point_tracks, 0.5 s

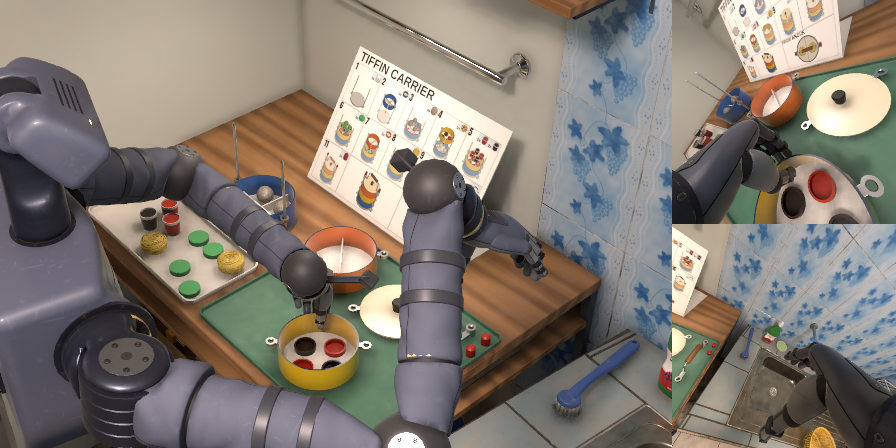R 203 71 1405, 1 78 63, 88 -30 36, 96, tips 15 -12 123, 21 106 124, 4 106 125, -13 107 122, -28 104 102. L -25 163 1846, 1 78 63, -7 63 -77, 13, tips 15 -33 125, 21 -61 125, 4 -60 126, -12 -61 122, -28 -63 110. Base. Camera 1332, -1 -78 -63
0: (493.7, 205.6, 1.330)
1: (449.8, 290.1, 1.384)
2: (521.5, 262.4, 1.426)
3: (0.015, -0.012, 0.123)
4: (0.021, 0.106, 0.124)
5: (0.004, 0.106, 0.125)
6: (-0.013, 0.107, 0.122)
7: (-0.028, 0.104, 0.102)
10: (319.4, 264.3, 1.770)
11: (320.0, 321.9, 1.833)
12: (321.5, 308.9, 1.859)
13: (0.015, -0.033, 0.125)
14: (0.021, -0.061, 0.125)
15: (0.004, -0.060, 0.126)
16: (-0.012, -0.061, 0.122)
17: (-0.028, -0.063, 0.110)
base: (0.000, 0.000, 0.000)

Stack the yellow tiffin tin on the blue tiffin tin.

0: (493.7, 205.6, 1.330)
1: (449.7, 290.1, 1.384)
2: (521.5, 262.4, 1.426)
10: (319.4, 264.2, 1.770)
11: (320.3, 319.3, 1.838)
12: (321.2, 311.4, 1.853)
13: (0.015, -0.042, 0.125)
14: (0.021, -0.051, 0.126)
15: (0.004, -0.052, 0.126)
16: (-0.012, -0.051, 0.122)
17: (-0.028, -0.053, 0.110)
